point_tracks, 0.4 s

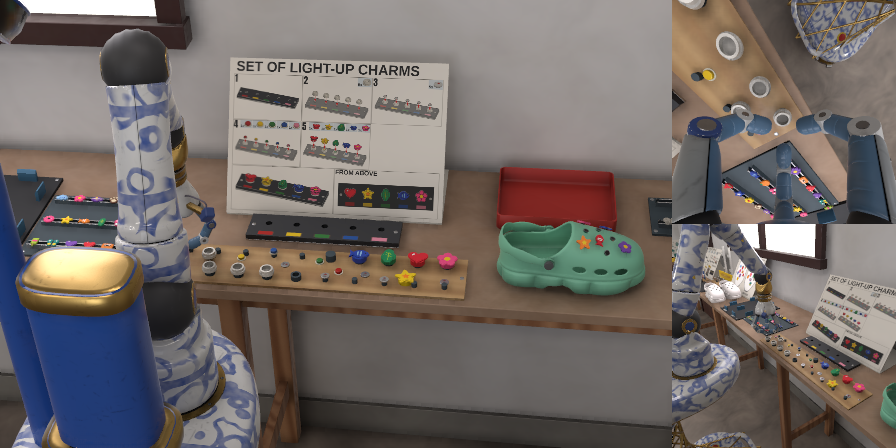R -279 47 2004, 3 82 57, -95 21 -25, 31, tips 0 -23 132, 20 12 133, -20 12 133. Base. Camera 1236, -4 -81 -58
0: (171.0, 193.1, 1.935)
1: (192.7, 246.1, 2.010)
2: (164.9, 252.2, 1.998)
3: (0.000, -0.023, 0.132)
4: (0.020, 0.012, 0.133)
5: (-0.020, 0.012, 0.133)
base: (0.000, 0.000, 0.000)

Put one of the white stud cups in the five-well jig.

0: (171.4, 203.5, 1.954)
1: (193.2, 255.5, 2.028)
2: (165.5, 261.7, 2.016)
4: (0.021, 0.011, 0.132)
5: (-0.021, 0.011, 0.132)
